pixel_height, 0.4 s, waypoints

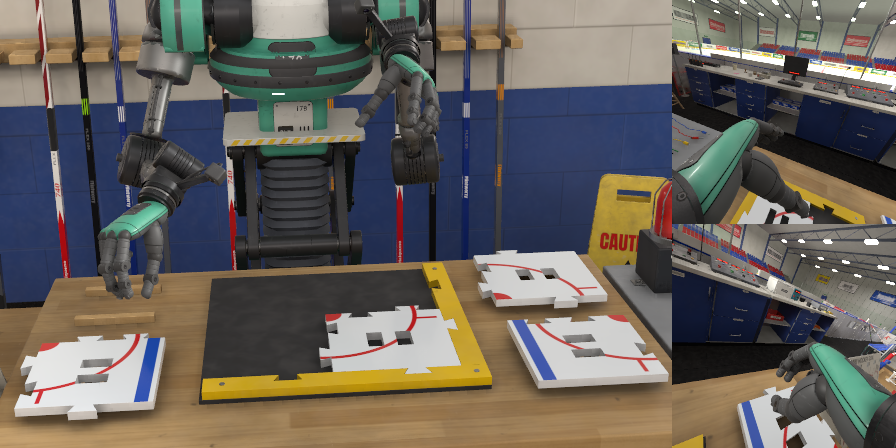R -305 606 1310, 1 90 -43, -60 -34 -72, 27, tips 14 26 124, 23 67 125, 6 68 125, -10 40 66, -21 39 60. L 74 408 1492, -45 67 -59, -68 18 71, 96, tips 15 12 123, 21 -106 124, 4 -106 125, -13 -107 122, -28 -104 102. Base. Camera 785, -1 36 93, 100 2 0

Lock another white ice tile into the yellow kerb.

R109312133491462524499t500500500i500500500m500500500r500500499l500500500 L433151320525461478500 B500500500
